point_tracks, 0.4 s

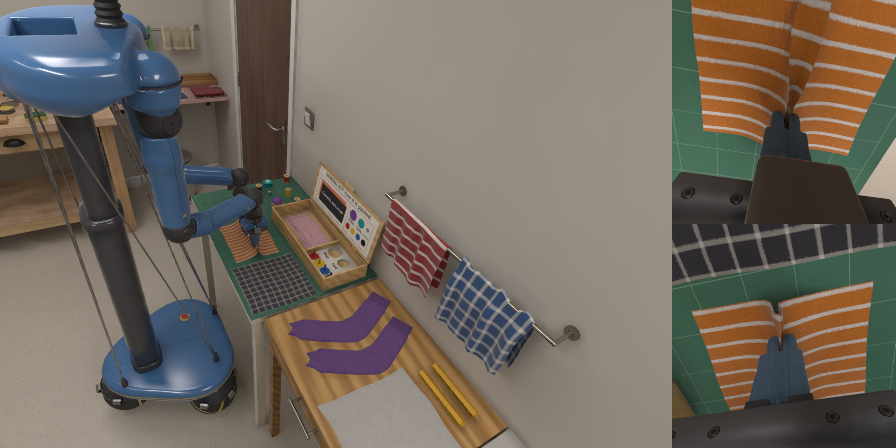R -332 79 1618, -10 79 60, -87 23 -44, 2. L -407 -11 1724, -10 79 60, -86 23 -45, 3. Base. Camera 1108, 10 -79 -60
0: (253.1, 218.9, 1.546)
1: (256.4, 241.6, 1.623)
2: (251.3, 243.0, 1.613)
10: (240.4, 197.7, 1.652)
11: (239.1, 221.1, 1.719)
12: (244.1, 219.9, 1.729)
base: (0.000, 0.000, 0.000)

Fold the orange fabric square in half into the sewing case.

0: (251.7, 208.3, 1.512)
1: (256.3, 231.7, 1.591)
2: (251.6, 233.1, 1.583)
10: (238.5, 187.2, 1.618)
11: (238.5, 211.3, 1.688)
12: (244.1, 209.8, 1.698)
